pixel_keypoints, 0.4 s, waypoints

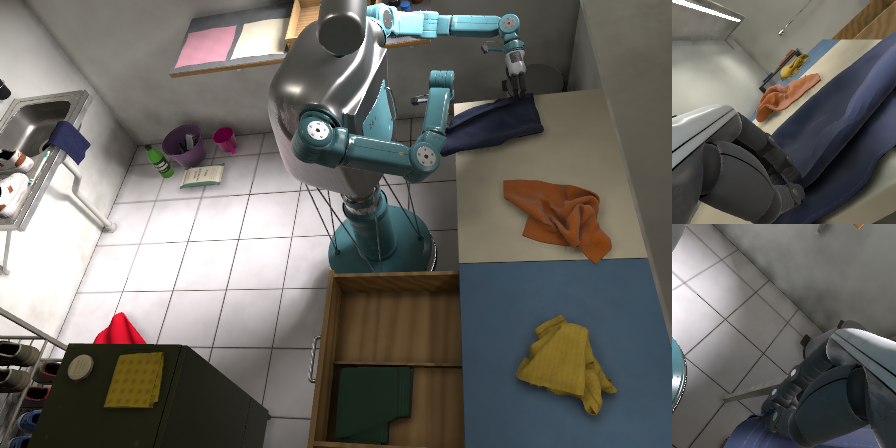R 350 -322 1719, 19 80 57, 18 -60 78, 0, tips 12 41 124, 22 47 125, 3 50 125. L 598 -428 1722, 24 83 50, 4 -52 85, 0, tips 16 -41 123, 21 -56 124, 4 -57 124. Base. Camera 2121, -24 -56 -79

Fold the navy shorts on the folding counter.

R601303500t509539477i495474484m503485491 L677255493676303504680311496t499511501i500494501m500494501 B500500500
